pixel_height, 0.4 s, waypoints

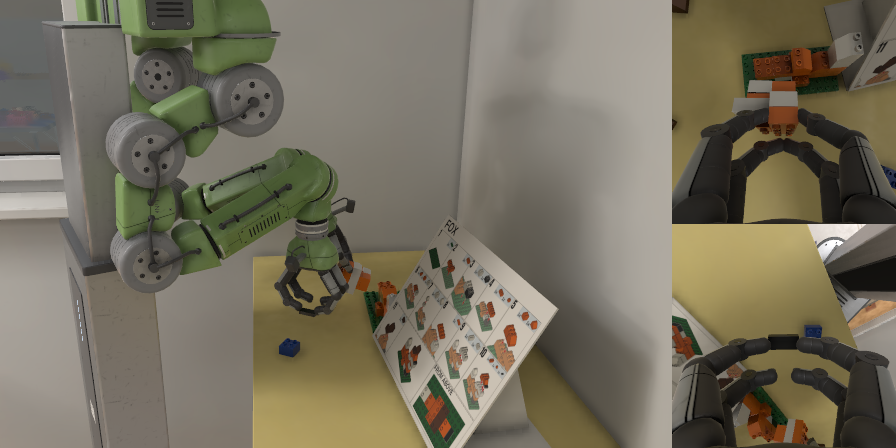R -40 539 1063, 0 100 0, -92 0 39, 25, tips 19 -21 131, 18 21 131, -18 15 129, -18 -15 129. L 17 551 1294, 42 90 -3, -7 0 -100, 25, tips 19 19 145, 18 -21 146, -18 -5 141, -18 5 141. Base. Camera 654, 0 33 94, 100 -1 0

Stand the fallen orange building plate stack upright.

R312308115500500500485t500504498i500494497m500501501r500499501 L335262104509545536485t500470485i500544476m500525484r500475484 B500500500
